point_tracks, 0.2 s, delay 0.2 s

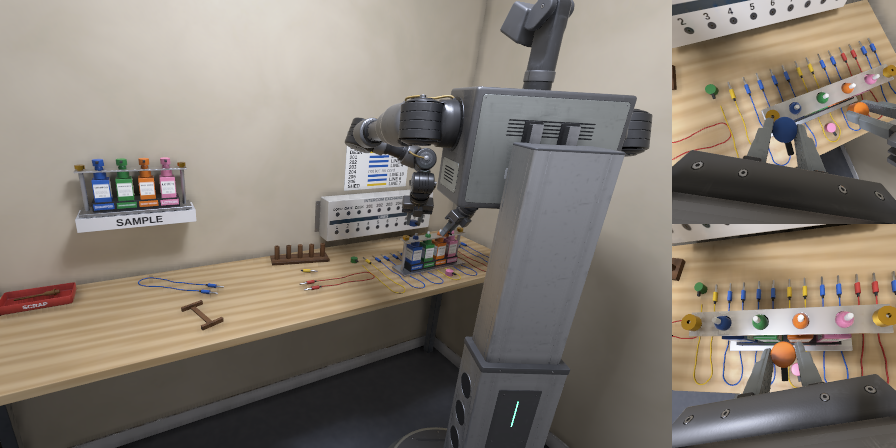R 454 33 1492, -36 67 65, 78 -17 61, 31. L 305 -8 1423, 1 65 76, 99 8 -8, 30. Base. Camera 1477, 5 -94 -33
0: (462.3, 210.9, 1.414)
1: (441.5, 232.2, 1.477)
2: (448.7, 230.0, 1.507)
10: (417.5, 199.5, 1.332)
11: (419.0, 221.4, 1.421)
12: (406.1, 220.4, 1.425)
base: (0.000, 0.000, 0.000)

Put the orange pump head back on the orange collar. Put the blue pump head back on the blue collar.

0: (465.6, 203.9, 1.431)
1: (447.4, 224.6, 1.504)
2: (450.4, 223.8, 1.516)
10: (424.9, 207.4, 1.354)
11: (420.9, 228.1, 1.444)
12: (415.9, 227.8, 1.445)
